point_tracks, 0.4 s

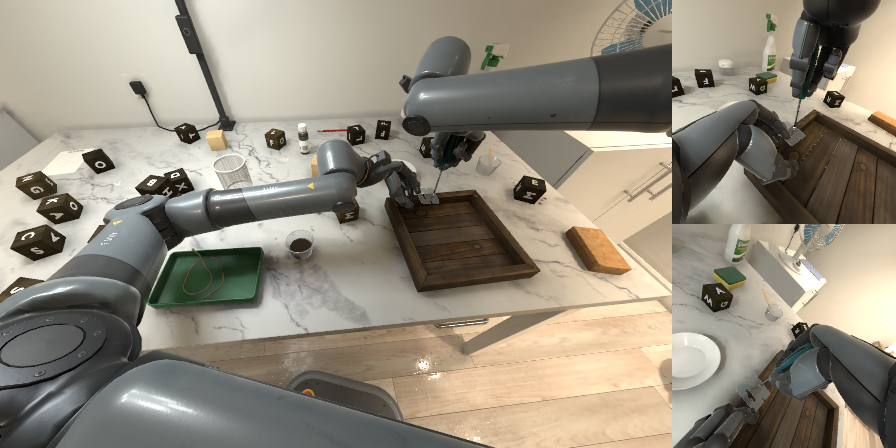R 254 -143 524, 0 65 76, 95 -25 21, 1, tips 25 36 122, 25 62 126, 6 46 119, -14 43 56. L 183 -67 550, 66 67 33, -43 71 -57, 34, tips 17 -22 124, 26 -72 125, 6 -72 124, -15 -73 121. Base. Head 13 50. Camera 440, 0 -65 -76
0: (466.3, 108.4, 0.433)
1: (439.6, 162.5, 0.522)
2: (447.3, 160.8, 0.526)
3: (0.025, 0.036, 0.122)
4: (0.025, 0.062, 0.126)
5: (0.006, 0.046, 0.119)
6: (-0.014, 0.043, 0.056)
10: (380.6, 158.4, 0.510)
11: (407.1, 203.0, 0.534)
12: (412.3, 189.0, 0.565)
13: (0.017, -0.022, 0.124)
14: (0.026, -0.072, 0.125)
15: (0.006, -0.072, 0.124)
16: (-0.015, -0.073, 0.121)
base: (0.000, 0.000, 0.000)
head: (0.219, 0.866)

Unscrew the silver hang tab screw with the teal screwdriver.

0: (466.4, 110.9, 0.435)
1: (441.8, 165.7, 0.520)
2: (445.7, 162.0, 0.530)
3: (0.023, 0.050, 0.117)
4: (0.023, 0.047, 0.121)
5: (0.006, 0.045, 0.118)
6: (-0.013, 0.043, 0.056)
10: (380.1, 162.0, 0.520)
11: (406.0, 206.0, 0.542)
12: (411.1, 192.3, 0.574)
13: (0.017, -0.021, 0.124)
16: (-0.015, -0.077, 0.123)
